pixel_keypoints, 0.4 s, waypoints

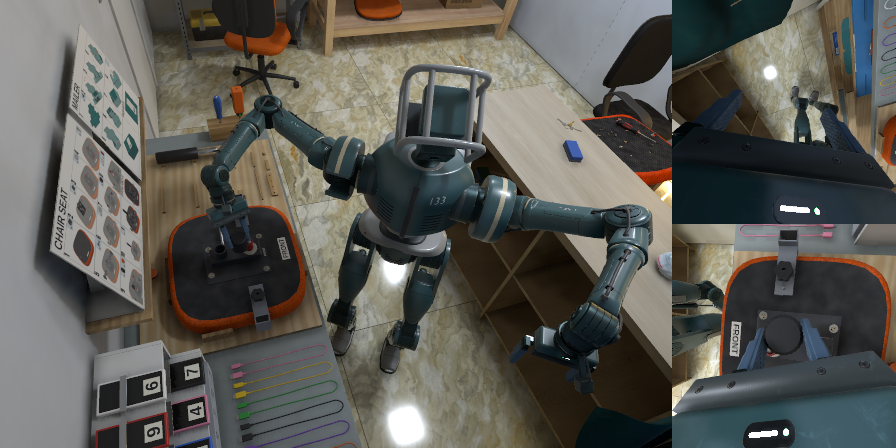R -290 48 1287, 21 87 44, -83 40 -39, 46. L 446 308 935, -7 62 78, -95 -29 14, 110. Base. Camera 1277, 7 -62 -78

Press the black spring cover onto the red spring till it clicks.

R394458518417501522403516521 L731677500 B500500500
